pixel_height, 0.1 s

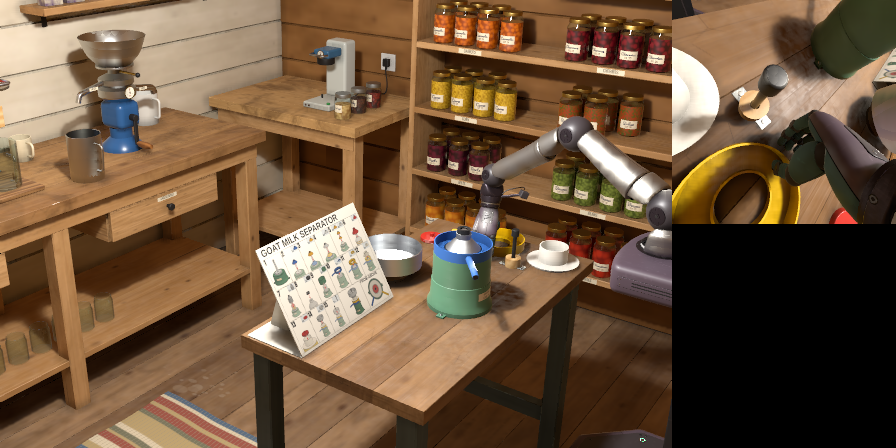R 500 1146 2503, 12 94 32, -34 34 -88, 23, tips 15 27 124, 21 66 125, 4 66 125, -13 66 121, -27 68 109. Base. Camera 1178, 0 39 92, 100 0 0

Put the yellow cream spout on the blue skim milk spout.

R490248027500500500501t500499500i500500500m500500500r501500500l500499500 B500500500
